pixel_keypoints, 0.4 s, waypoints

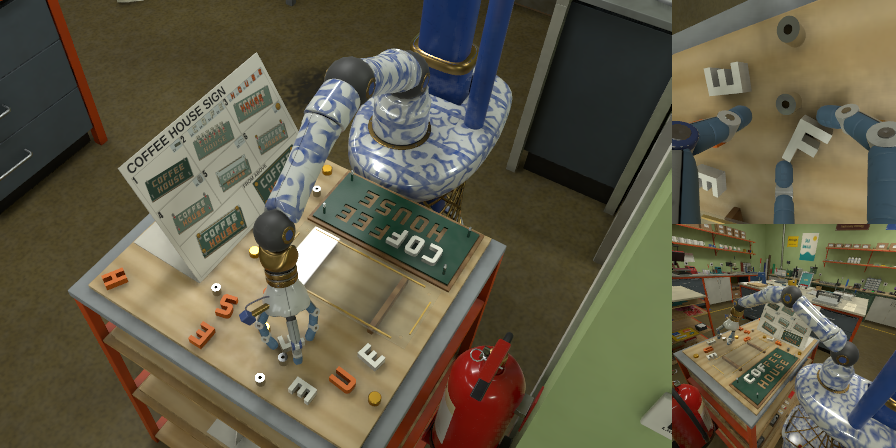R -82 233 1305, 10 88 46, -24 -43 87, 65, tips 0 -40 147, 35 21 146, -35 20 147. Base. Camera 1209, 1 -62 -79

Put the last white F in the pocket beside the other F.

R448601500460695504453661496t500500500i492496500m507496500 B500500500
